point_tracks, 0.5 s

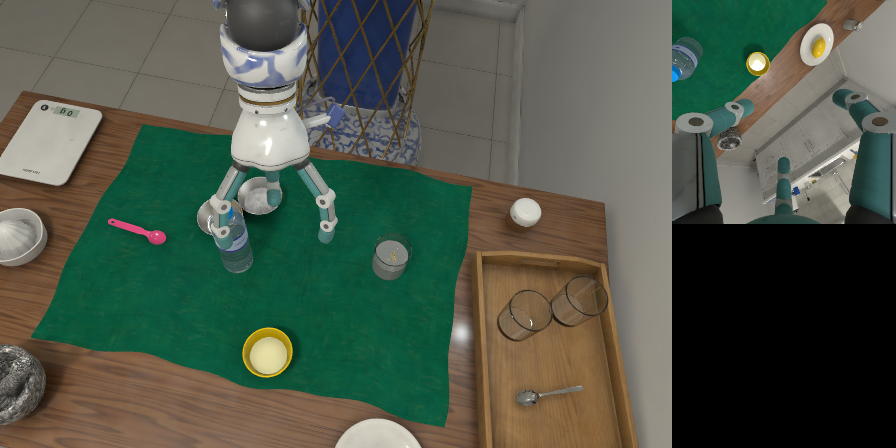R -76 -7 632, -2 80 60, 13 60 -79, 105, tips 0 -47 147, 59 34 147, -59 34 147. Camera 986, 5 -48 -88
0: (268.6, 129.6, 0.560)
1: (272.4, 189.8, 0.681)
2: (275.6, 249.4, 0.582)
3: (0.000, -0.047, 0.147)
4: (0.059, 0.034, 0.147)
5: (-0.059, 0.034, 0.147)

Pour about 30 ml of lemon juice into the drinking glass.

0: (246.4, 135.0, 0.551)
1: (257.6, 198.8, 0.670)
2: (246.8, 257.7, 0.567)
